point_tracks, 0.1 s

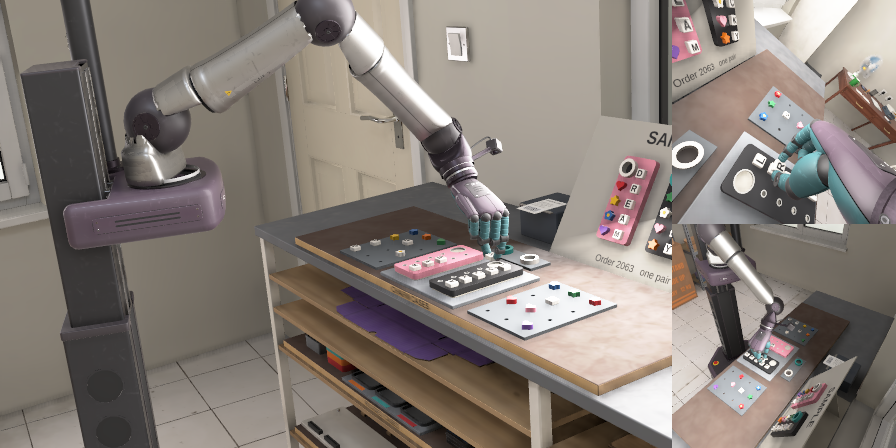R 286 50 1664, 11 95 29, 48 21 -85, 6, tips 15 33 124, 15 61 125, 7 45 63, -10 43 56, -22 42 50. Base. Camera 639, -10 -95 -29
0: (487.1, 187.4, 1.629)
1: (486.5, 248.9, 1.675)
2: (495.3, 252.1, 1.653)
3: (0.015, 0.033, 0.124)
4: (0.015, 0.061, 0.125)
5: (0.007, 0.045, 0.063)
6: (-0.010, 0.043, 0.056)
7: (-0.022, 0.042, 0.050)
base: (0.000, 0.000, 0.000)

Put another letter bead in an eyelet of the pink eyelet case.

0: (463.4, 182.0, 1.683)
1: (464.1, 242.1, 1.726)
2: (470.5, 244.5, 1.709)
3: (0.016, 0.042, 0.122)
4: (0.017, 0.052, 0.123)
6: (-0.010, 0.044, 0.056)
